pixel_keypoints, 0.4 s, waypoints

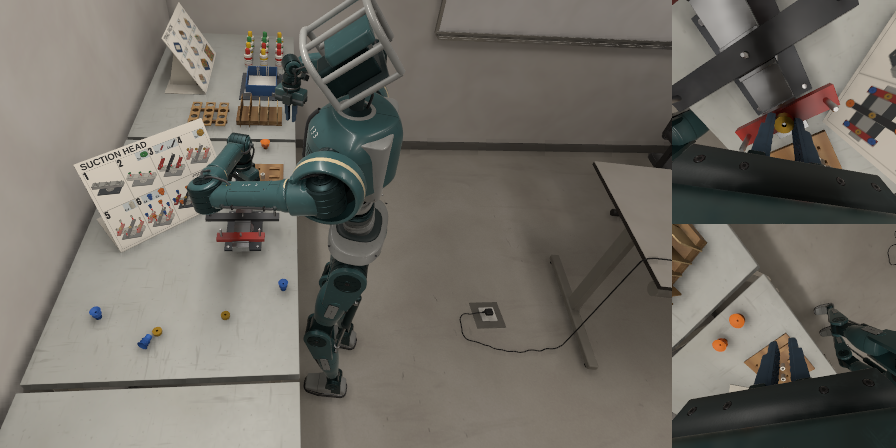R -171 -405 1656, -8 69 72, 94 30 -18, 14. L -314 -105 1495, -8 69 72, -80 -47 37, 25. Base. Camera 1970, 7 -69 -72

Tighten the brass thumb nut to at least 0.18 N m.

R455297500 L406412499408448501410457498 B500500500
